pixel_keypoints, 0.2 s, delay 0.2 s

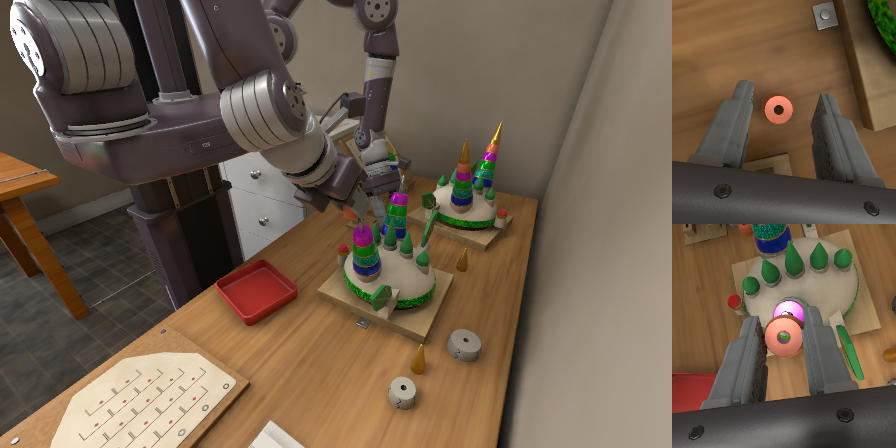R 25 -32 486, 42 34 84, 79 32 -52, 29. L 147 -13 826, 27 96 11, -84 29 -45, 45. Base. Camera 1251, -3 -86 -51

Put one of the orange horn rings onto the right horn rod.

R488419547511467531532477542 L541443521 B500500500
